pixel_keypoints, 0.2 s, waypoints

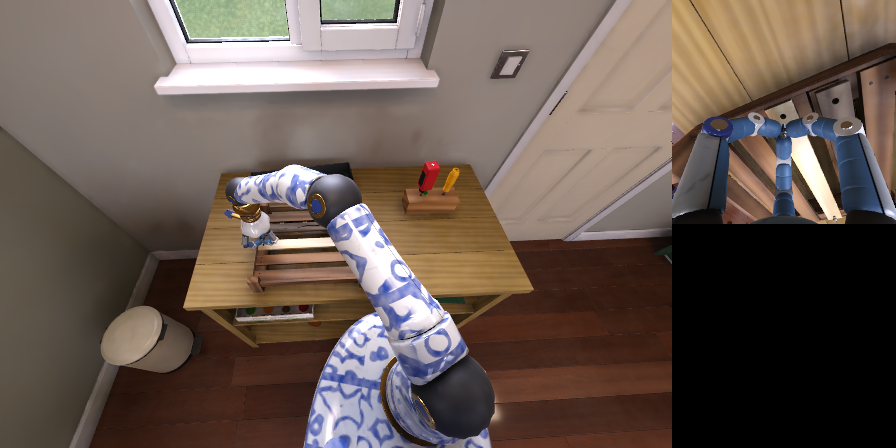R -245 60 874, 0 57 82, 77 -52 36, 7, tips 0 -12 132, 10 5 132, -10 5 132. Base. Camera 810, 0 -58 -82

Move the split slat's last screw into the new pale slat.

R418496510424528511428525506t500502499i497498498m503498498 B500500500
